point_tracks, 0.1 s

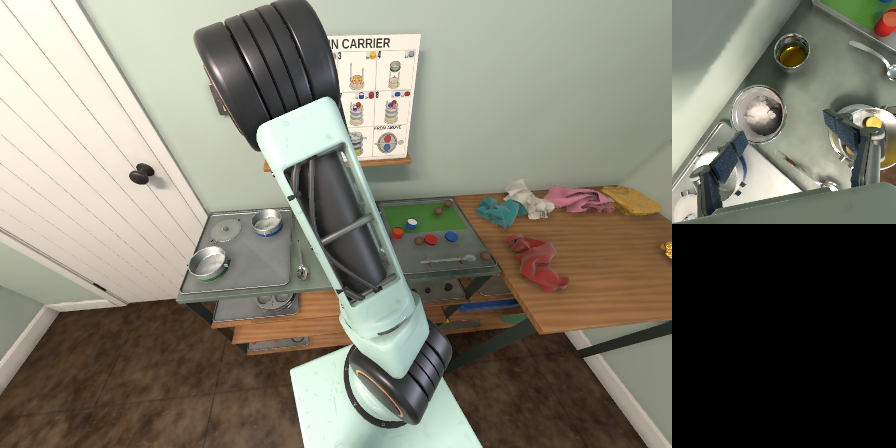R -69 -32 795, 14 37 92, 85 43 -31, 124. Base. Head -20 48. Camera 688, 0 -67 -74
0: (306.8, 197.9, 0.685)
1: (299.3, 205.7, 0.817)
2: (332.7, 222.7, 0.773)
base: (0.000, 0.000, 0.000)
head: (-0.349, 0.839)

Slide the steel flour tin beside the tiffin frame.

0: (302.9, 197.5, 0.691)
1: (293.6, 204.2, 0.823)
2: (332.0, 217.5, 0.786)
